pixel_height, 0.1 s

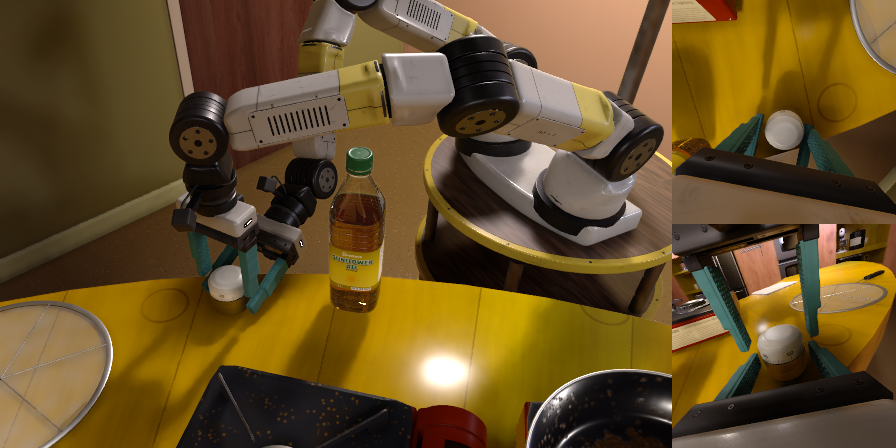R -168 649 632, -47 31 -82, -87 0 50, 79. L -169 607 629, 0 100 0, -87 0 50, 81. Camera 668, 0 62 78, 100 0 0

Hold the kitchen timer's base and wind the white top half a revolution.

R230293019500500500500 L226276061500500500500
